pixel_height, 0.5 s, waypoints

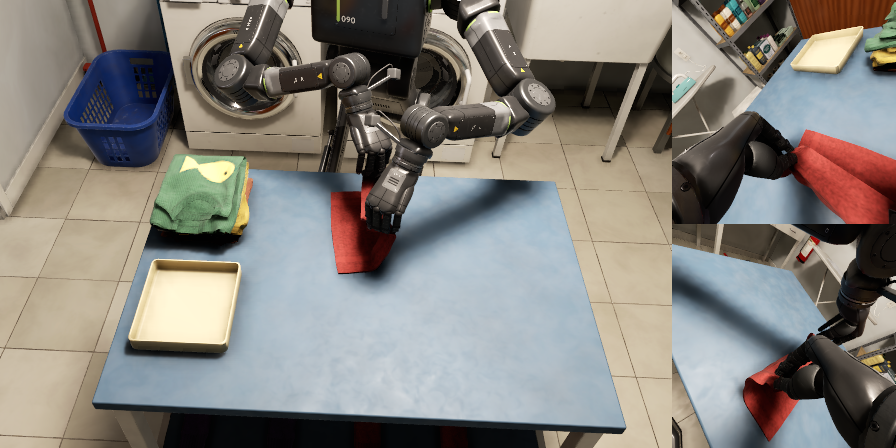R 101 923 1041, 0 100 0, 47 0 -88, 0, tips 16 39 126, 21 55 127, 6 53 126, -13 47 121, -28 49 109. L 96 924 876, -7 100 5, 53 0 85, 0, tips 21 -38 124, 22 -54 127, 3 -45 124, -13 -47 121, -27 -49 109. Base. Camera 1034, 1 73 69, 100 -2 0

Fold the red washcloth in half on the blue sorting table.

R379170102500500500500t506549469i497470485m499485492r500501500l500500500 L380225102500500500500t501455472i496530484m502508494r500499500l500500500 B500500500
